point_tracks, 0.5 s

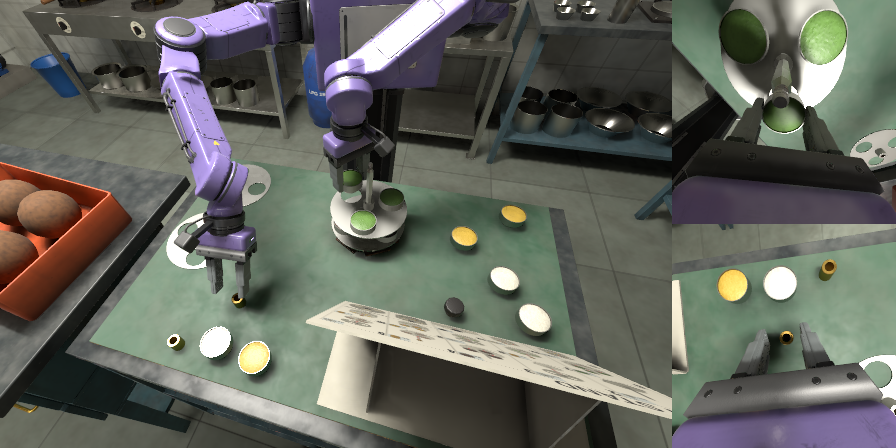R -203 121 599, -6 93 37, -98 -12 16, 44. L 31 -100 692, 5 62 78, -83 46 -32, 55. Camera 613, -5 -63 -78
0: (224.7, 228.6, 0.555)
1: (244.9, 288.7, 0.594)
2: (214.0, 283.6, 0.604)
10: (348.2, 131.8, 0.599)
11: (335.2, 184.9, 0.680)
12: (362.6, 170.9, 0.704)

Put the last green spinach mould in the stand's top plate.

0: (225.2, 229.5, 0.558)
1: (245.2, 289.5, 0.596)
2: (214.4, 284.3, 0.607)
10: (349.3, 139.0, 0.612)
11: (338.0, 189.5, 0.695)
12: (361.3, 177.6, 0.716)
